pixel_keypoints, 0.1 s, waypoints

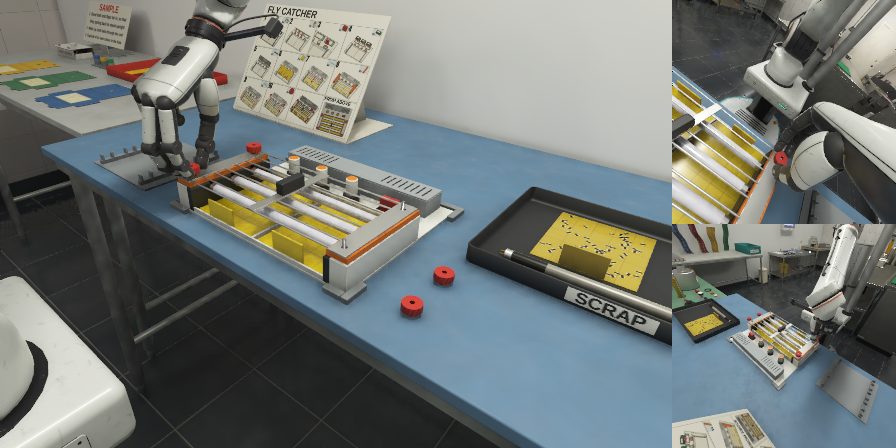R -239 -101 756, -1 87 49, -56 40 -72, 19, tips 19 46 176, 34 86 177, 9 87 177, -14 61 79, -31 59 72. Base. Camera 380, 1 -86 -50

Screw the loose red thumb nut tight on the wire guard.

R345297497362404491350410507t504514496i499496499m500496498r499500500l501500501 B500500500
